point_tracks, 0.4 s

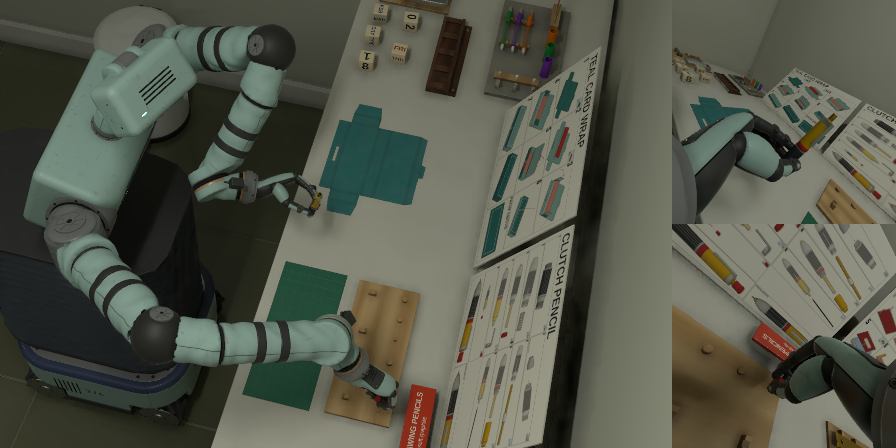R 78 318 1847, -2 54 84, 90 37 -22, 3, tips 13 29 104, 18 45 105, 3 46 106. L -49 -33 1982, 74 66 -9, -63 65 -42, 10, tips 13 -28 104, 19 -49 105, 4 -50 105. Base. Camera 1777, 2 -53 -84
0: (381.4, 369.2, 1.746)
1: (371.9, 393.8, 1.850)
2: (383.5, 399.1, 1.845)
3: (0.013, 0.029, 0.104)
4: (0.018, 0.045, 0.105)
5: (0.003, 0.046, 0.106)
10: (265.2, 165.9, 1.993)
11: (305.2, 211.0, 1.976)
12: (315.0, 201.2, 1.988)
13: (0.013, -0.028, 0.104)
14: (0.019, -0.049, 0.105)
15: (0.004, -0.050, 0.105)
base: (0.000, 0.000, 0.000)

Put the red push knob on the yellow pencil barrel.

0: (369.5, 315.6, 1.749)
1: (361.3, 342.7, 1.853)
2: (370.4, 348.5, 1.847)
3: (0.013, 0.035, 0.103)
4: (0.018, 0.042, 0.104)
5: (0.003, 0.043, 0.104)
10: (265.3, 165.8, 1.993)
11: (306.9, 209.2, 1.978)
12: (313.5, 202.7, 1.986)
13: (0.017, -0.051, 0.095)
14: (0.016, -0.035, 0.099)
15: (0.004, -0.044, 0.102)
